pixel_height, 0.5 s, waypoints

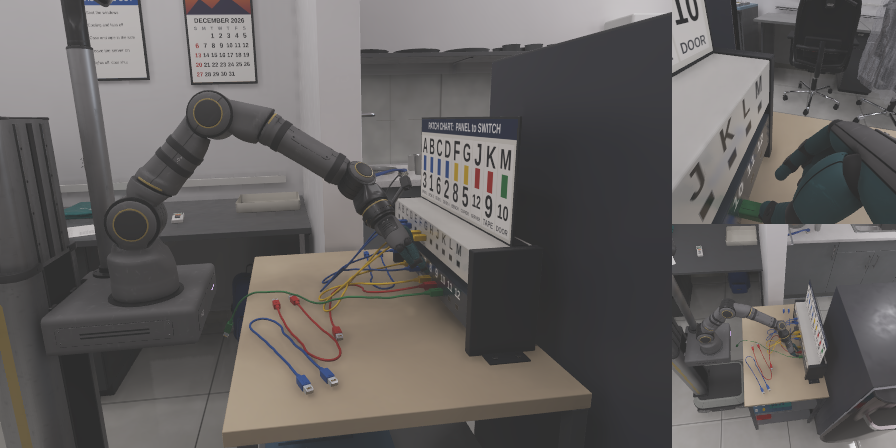R 158 276 806, 62 78 4, -6 10 -99, 12, tips 10 23 104, 13 58 105, 6 37 57. Base. Camera 394, -1 23 97, 100 3 0

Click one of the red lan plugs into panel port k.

R420238170500500500501t502499500i500499500m500500504 B500500500
